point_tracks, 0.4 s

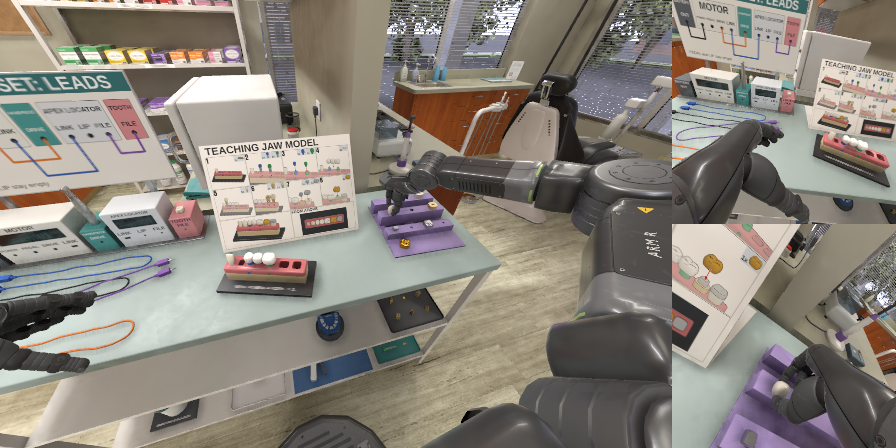R 183 -49 737, -2 75 66, -21 -65 73, 9, tips 15 29 124, 16 62 125, 7 44 69, -9 40 61, -20 39 55. L -375 153 329, 57 26 78, 58 55 -60, 96, tips 15 12 123, 21 -106 124, 4 -106 125, -13 -107 122, -28 -104 102. Base. Head -21 39. Camera 511, 1 -75 -66
0: (398.2, 175.9, 0.657)
1: (392.4, 211.0, 0.726)
2: (389.0, 205.6, 0.748)
3: (0.015, 0.029, 0.124)
4: (0.016, 0.062, 0.125)
5: (0.007, 0.044, 0.069)
6: (-0.009, 0.040, 0.061)
7: (-0.020, 0.039, 0.055)
10: (-86.4, 339.1, 0.235)
11: (75.3, 363.8, 0.294)
12: (83.6, 297.8, 0.364)
13: (0.015, 0.012, 0.123)
14: (0.021, -0.106, 0.124)
15: (0.004, -0.106, 0.125)
16: (-0.013, -0.107, 0.122)
17: (-0.028, -0.104, 0.102)
base: (0.000, 0.000, 0.000)
head: (-0.359, 0.688)

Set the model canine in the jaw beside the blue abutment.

0: (399.9, 168.2, 0.641)
1: (393.3, 204.0, 0.713)
2: (390.8, 200.3, 0.728)
3: (0.016, 0.046, 0.119)
4: (0.018, 0.047, 0.120)
5: (0.007, 0.044, 0.065)
6: (-0.009, 0.041, 0.057)
7: (-0.021, 0.039, 0.052)
10: (-86.4, 339.1, 0.235)
11: (75.2, 363.8, 0.294)
12: (83.6, 297.8, 0.364)
